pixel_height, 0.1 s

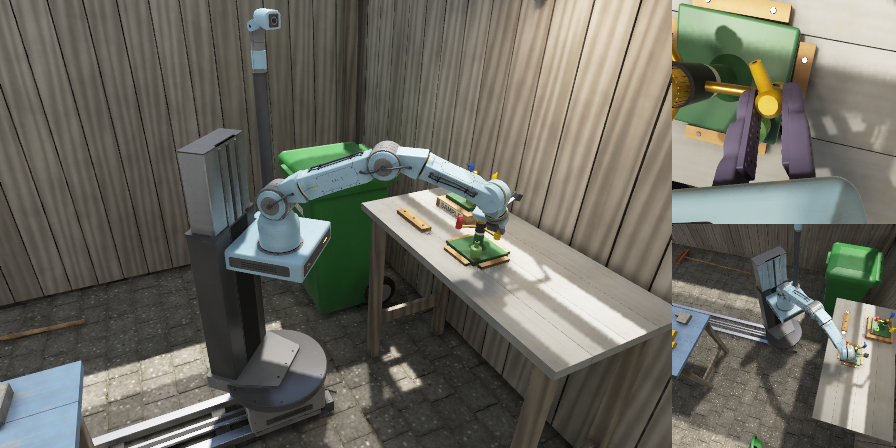R 534 705 1256, 40 82 41, 71 0 -70, 16. Base. Camera 832, 0 48 88, 100 0 0

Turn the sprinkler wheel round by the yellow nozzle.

R503228126500499500484 B500500500
